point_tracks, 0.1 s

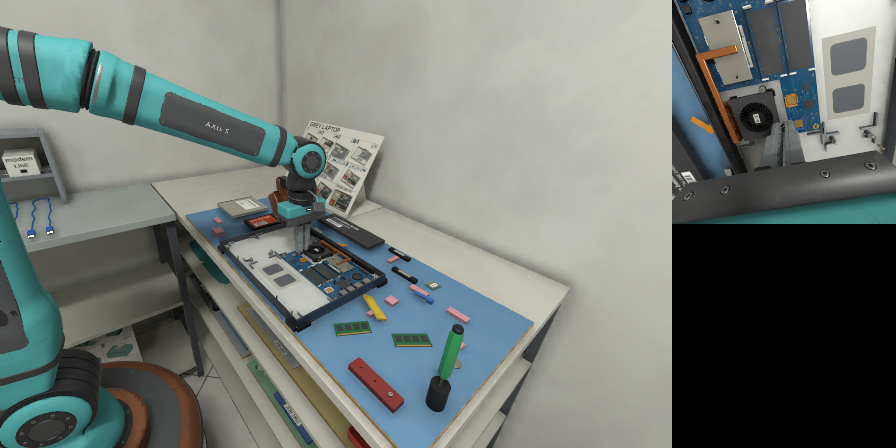R -87 54 768, -6 90 43, -74 25 -62, 5. Camera 431, 5 -90 -43
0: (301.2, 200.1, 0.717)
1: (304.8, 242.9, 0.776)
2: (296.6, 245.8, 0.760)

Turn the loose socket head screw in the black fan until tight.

0: (300.7, 200.3, 0.716)
1: (304.5, 244.2, 0.770)
2: (296.5, 244.6, 0.766)
